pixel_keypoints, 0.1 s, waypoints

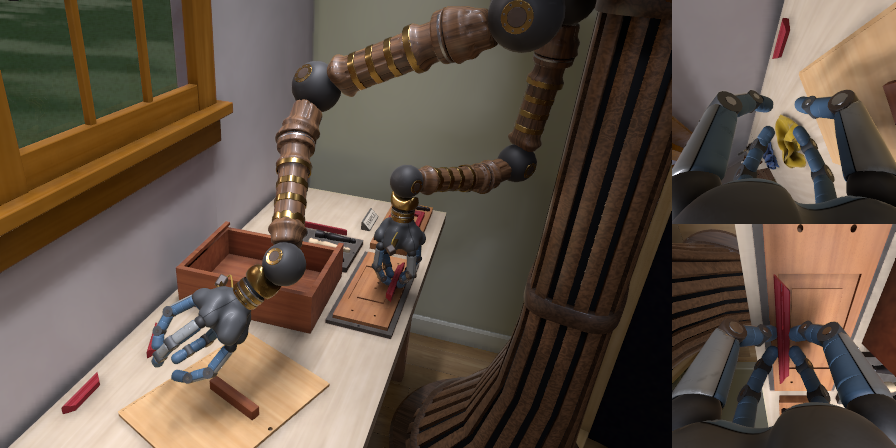R 161 144 1480, -5 88 46, -45 -43 78, 29, tips 0 -25 178, 23 0 178, 1 23 179, -24 -1 179. L -315 254 1038, -77 63 5, 20 17 97, 50, tips 0 35 179, 35 0 178, 0 -34 179, -34 0 179. Base. Camera 867, 5 -88 -46

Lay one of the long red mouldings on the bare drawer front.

R557522507560585508553576501t500502499i497497499m497496498r504503498 L382639500344696502324699497i500500500m500500500r500500500
